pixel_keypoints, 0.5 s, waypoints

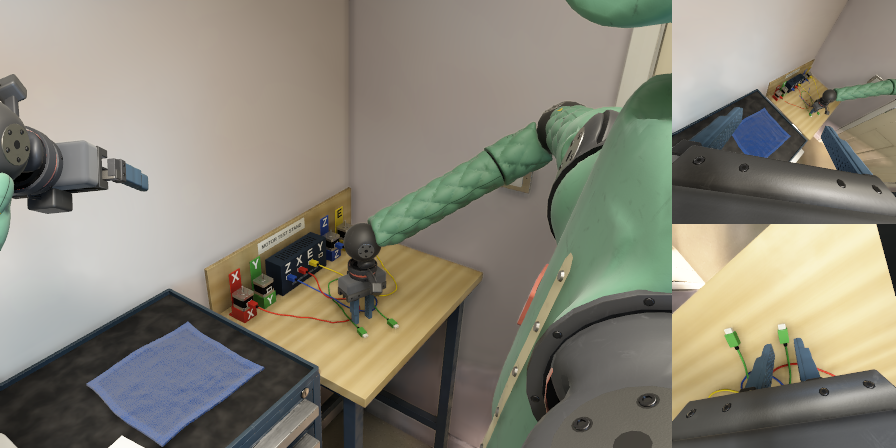R 64 226 1347, 1 89 46, -85 26 -47, 29. L -307 -48 695, 9 12 99, 99 -9 -7, 110. Base. Camera 887, -1 -88 -47

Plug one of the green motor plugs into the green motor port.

R525597516533651515516661517 L201412500309435500212450500 B500500500
